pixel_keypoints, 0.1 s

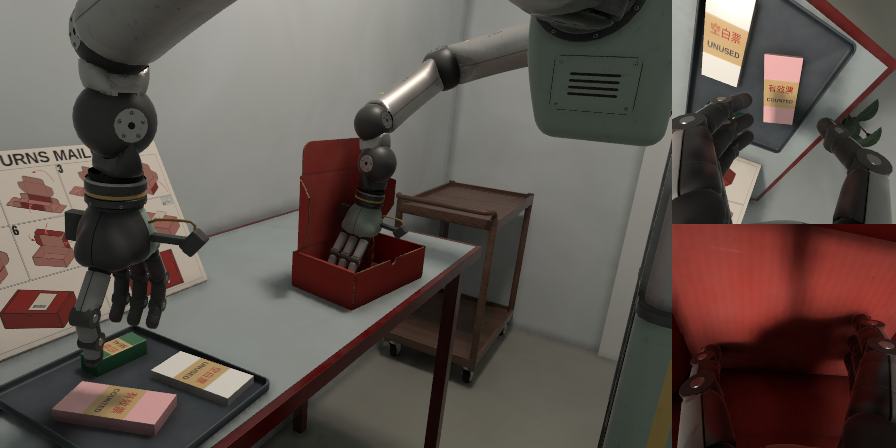R 37 97 1082, -19 93 31, -46 19 -87, 126, tips 0 -78 144, 23 76 146, 0 74 147, -23 74 146. L -246 118 572, -13 95 29, -11 28 -95, 67, tips 0 45 145, 23 -40 146, 0 -40 146, -23 -40 146. Base. Camera 407, 6 -96 -28

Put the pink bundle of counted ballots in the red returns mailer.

R528493504529557502502585508t500509504i500486504m500501500r500500500 L277506496257686499295633492t500498500i500499500m500499500r500499500 B500500500
